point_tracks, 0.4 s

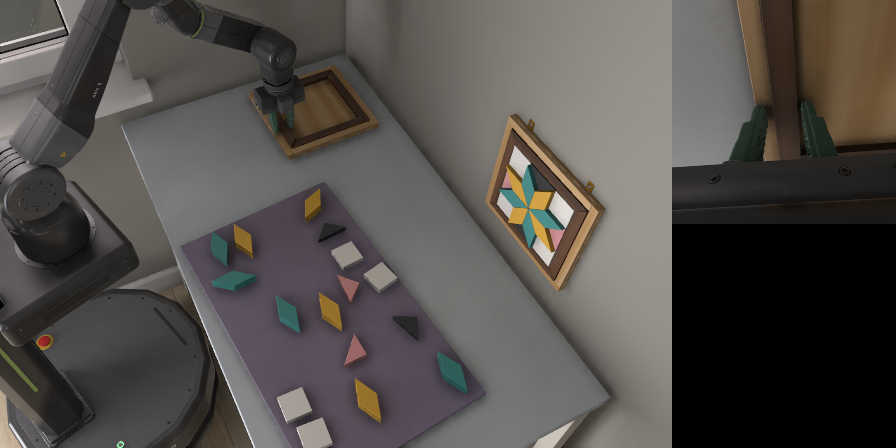R -131 -242 1608, 1 60 80, 89 -37 27, 30. Base. Camera 1169, 0 -60 -80
0: (277.7, 86.1, 1.512)
1: (272.1, 127.2, 1.601)
2: (290.8, 120.4, 1.615)
base: (0.000, 0.000, 0.000)

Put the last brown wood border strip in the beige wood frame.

0: (277.7, 86.3, 1.512)
1: (272.9, 127.1, 1.602)
2: (290.1, 120.9, 1.614)
